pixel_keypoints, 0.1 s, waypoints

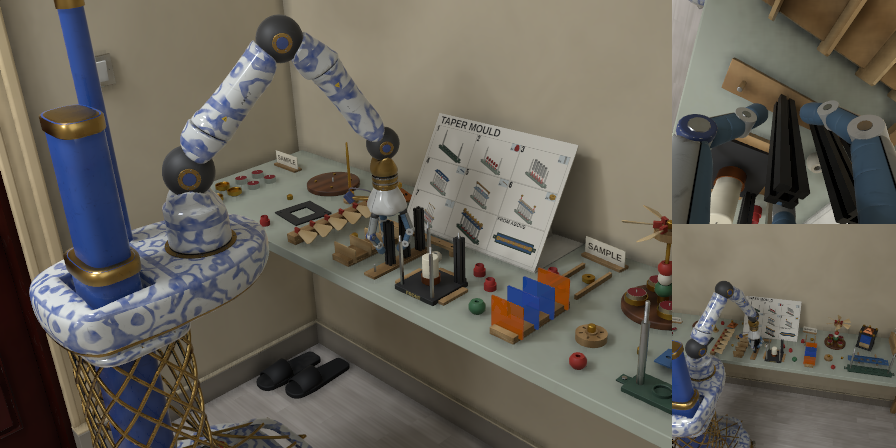R 125 48 1856, 9 90 43, 76 -34 55, 34, tips 0 -25 147, 22 12 147, -22 13 147. Base. Camera 891, -8 -90 -42

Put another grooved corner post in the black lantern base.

R549458500545534501559523499t500501500i499499500m501499500 B500500500
